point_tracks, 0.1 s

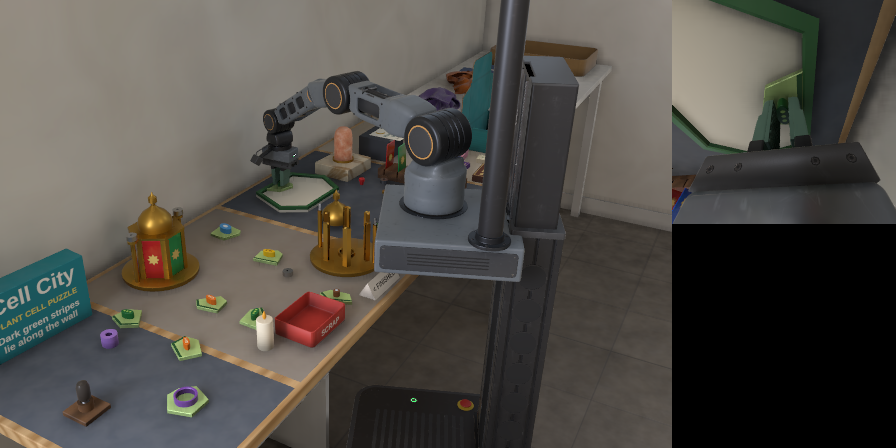R -165 -133 2183, 0 89 45, -88 -21 42, 15. Base. Camera 1693, 0 -89 -45
0: (278.8, 140.9, 2.129)
1: (285.1, 179.7, 2.175)
2: (275.3, 177.6, 2.190)
base: (0.000, 0.000, 0.000)

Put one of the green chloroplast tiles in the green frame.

0: (278.8, 140.9, 2.129)
1: (288.0, 180.3, 2.171)
2: (272.5, 177.0, 2.194)
